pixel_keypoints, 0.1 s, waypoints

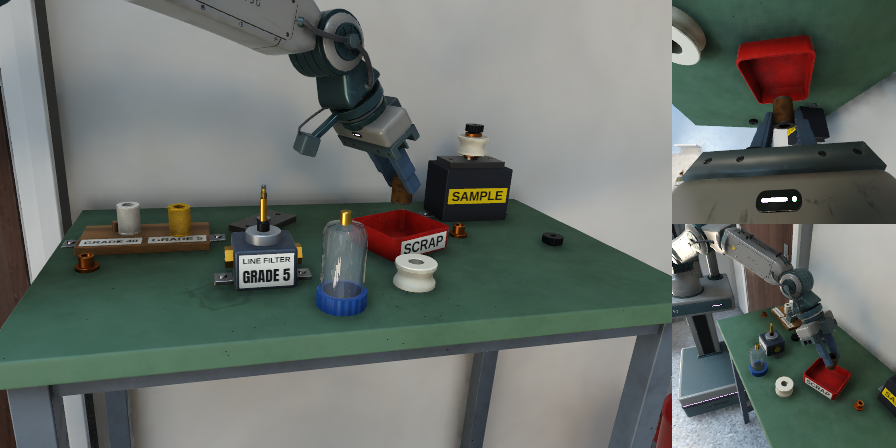R 93 -62 732, 47 65 60, -58 -28 76, 29. Camera 266, 5 -95 -32

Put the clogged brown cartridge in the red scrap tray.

R527354509573455512554444503
